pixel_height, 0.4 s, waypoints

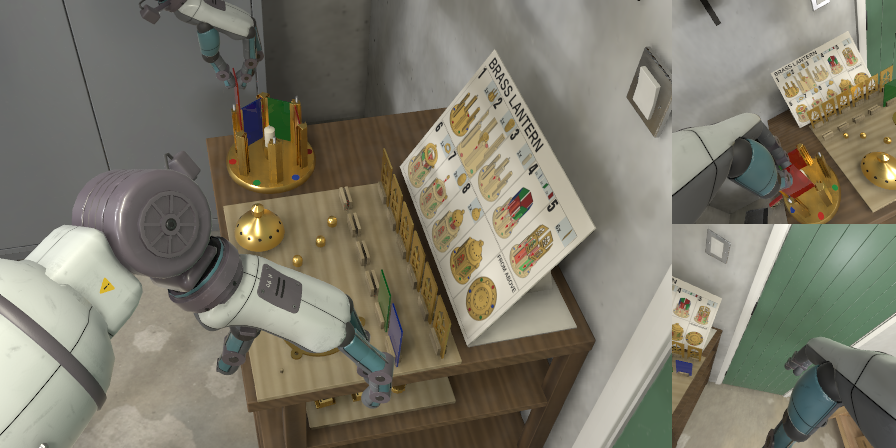R -22 681 405, 0 100 -1, 99 0 -13, 119, tips 21 -14 152, 30 130 154, 6 130 155. L -162 900 1126, 7 99 -9, -98 5 -22, 0, tips 22 -50 153, 30 -67 154, 7 -68 154. Base. Camera 1109, 1 75 66, 100 -2 0

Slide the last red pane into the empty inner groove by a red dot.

R299369428t500500500m500500500 L234079204t502478491i499514495m500509496 B500500500
